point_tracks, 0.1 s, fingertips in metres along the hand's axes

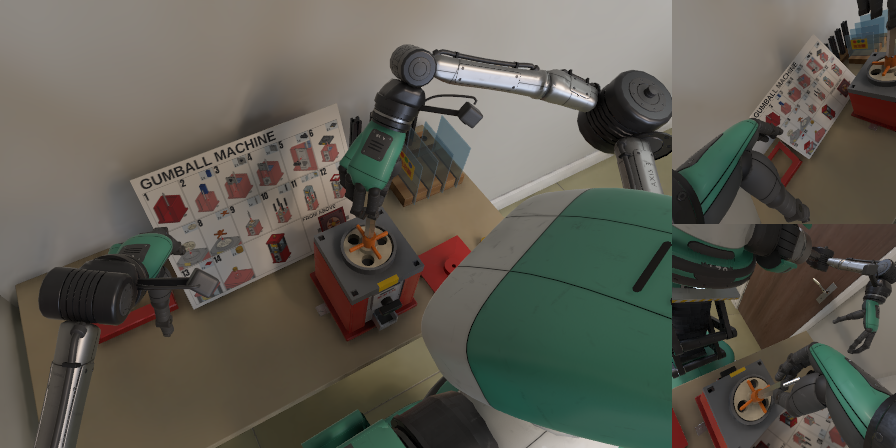R 62 -30 760, 0 56 83, -54 70 -47, 10, tips 15 35 124, 23 59 125, 6 60 125, -10 40 65, -21 39 58. L -232 89 671, -1 55 83, 9 83 -55, 96, tips 15 16 121, 21 -108 123, 4 -110 123, -13 -111 119, -28 -108 100. Base. Camera 925, 1 -56 -83
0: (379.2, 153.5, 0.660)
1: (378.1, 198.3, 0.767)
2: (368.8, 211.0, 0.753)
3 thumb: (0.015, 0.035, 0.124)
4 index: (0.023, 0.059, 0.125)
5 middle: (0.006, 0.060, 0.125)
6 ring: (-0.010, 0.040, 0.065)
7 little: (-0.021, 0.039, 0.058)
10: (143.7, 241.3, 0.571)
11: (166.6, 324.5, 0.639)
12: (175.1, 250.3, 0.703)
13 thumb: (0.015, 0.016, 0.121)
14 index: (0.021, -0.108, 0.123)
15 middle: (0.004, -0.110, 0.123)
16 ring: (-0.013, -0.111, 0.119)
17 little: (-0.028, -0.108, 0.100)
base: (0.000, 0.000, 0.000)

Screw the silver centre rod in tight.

0: (380.5, 153.5, 0.660)
1: (379.1, 202.1, 0.762)
2: (368.5, 207.0, 0.756)
3 thumb: (0.016, 0.049, 0.119)
4 index: (0.023, 0.055, 0.122)
5 middle: (0.006, 0.052, 0.121)
6 ring: (-0.010, 0.040, 0.062)
7 little: (-0.021, 0.039, 0.056)
10: (143.9, 241.4, 0.571)
11: (166.7, 324.6, 0.639)
12: (175.1, 250.4, 0.703)
13 thumb: (0.016, 0.016, 0.121)
14 index: (0.022, -0.112, 0.121)
17 little: (-0.028, -0.109, 0.099)
